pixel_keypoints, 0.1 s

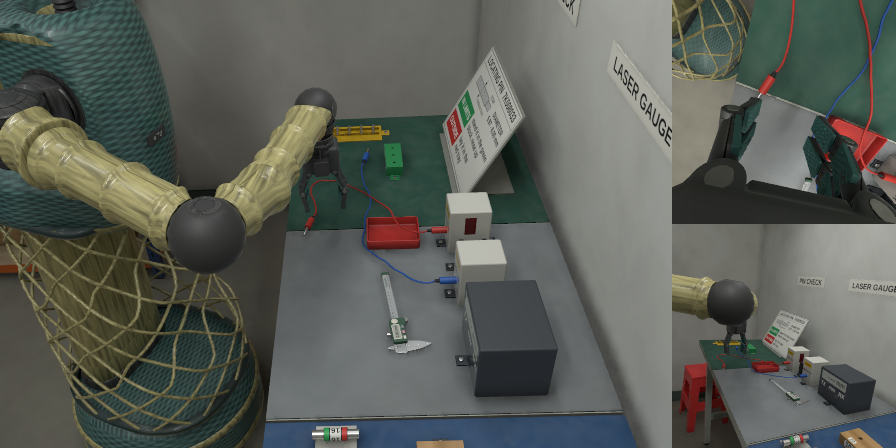R -26 -56 1529, 7 79 61, 100 -10 1, 67. Camera 994, -5 -79 -62

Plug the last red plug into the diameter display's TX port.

R473394520458459523498460515
